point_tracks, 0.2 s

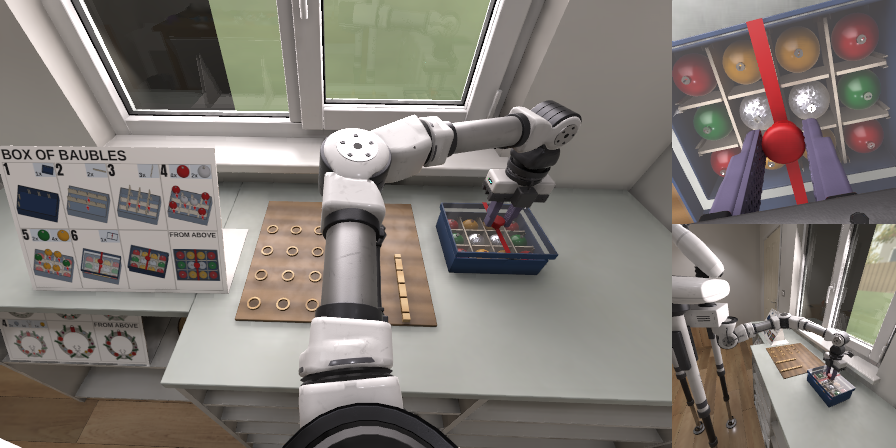R 358 -8 661, 0 70 71, 100 3 -2, 29. Base. Head 16 45. Camera 560, 0 -71 -71
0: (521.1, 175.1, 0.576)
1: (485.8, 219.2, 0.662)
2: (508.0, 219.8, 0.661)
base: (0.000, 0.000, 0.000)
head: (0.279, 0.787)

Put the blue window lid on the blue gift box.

0: (519.3, 177.8, 0.582)
1: (486.4, 221.2, 0.667)
2: (504.6, 221.7, 0.666)
